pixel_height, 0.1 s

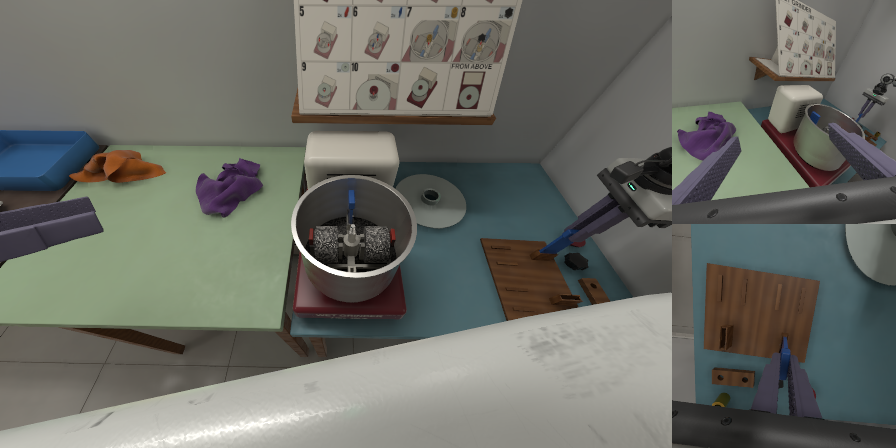R 553 462 298, 0 100 0, 6 0 100, 12. L -331 248 189, 68 34 65, 73 -42 -54, 128. Base. Camera 594, 0 82 57, 100 0 0

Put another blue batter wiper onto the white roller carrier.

R580226160500506500488 B500500500
